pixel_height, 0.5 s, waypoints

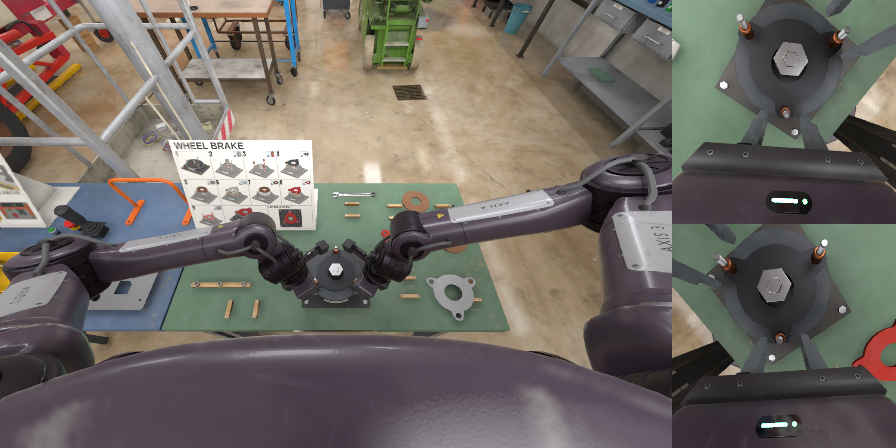R 68 640 215, -21 97 13, 51 0 86, 46. L -69 639 212, 22 97 12, 50 0 -87, 46. Base. Head 0 57. Camera 708, 0 84 54, 100 0 0

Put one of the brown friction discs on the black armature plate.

R382250083520532511522 L284263108522481473500 B500500500
